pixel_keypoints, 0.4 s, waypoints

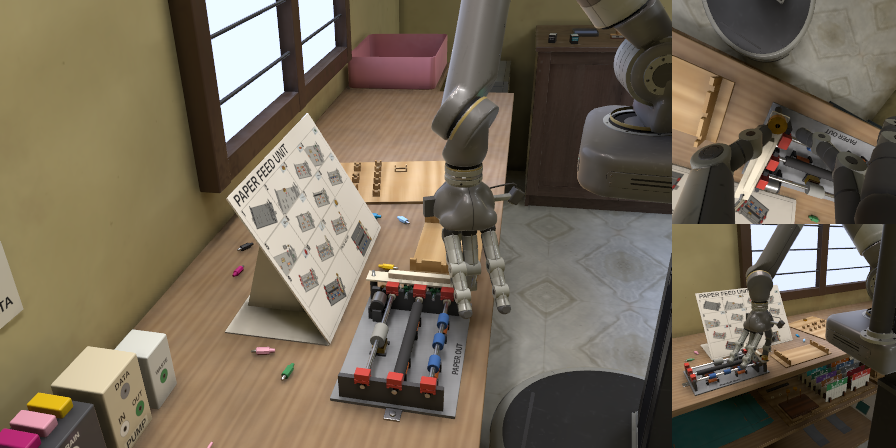R 215 88 1114, 6 90 43, 12 42 -90, 31, tips 0 -28 176, 30 124 157, 0 26 178, -30 124 157. Base. Camera 686, -6 -88 -46

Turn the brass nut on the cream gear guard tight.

R641468521634552517643571522t500504499i500500500m500499500r500500500 B500500499
